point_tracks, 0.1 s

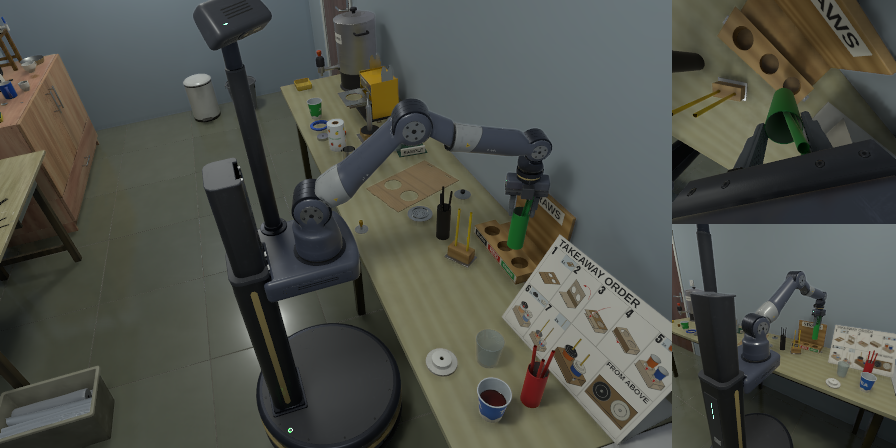R 543 -36 1391, 9 77 63, 97 9 -24, 47. Base. Camera 1938, -11 -77 -63
0: (527.5, 176.7, 1.314)
1: (508.5, 209.8, 1.399)
2: (533.0, 211.6, 1.382)
base: (0.000, 0.000, 0.000)

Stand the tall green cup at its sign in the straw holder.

0: (530.4, 187.6, 1.337)
1: (511.9, 219.6, 1.421)
2: (535.7, 221.4, 1.405)
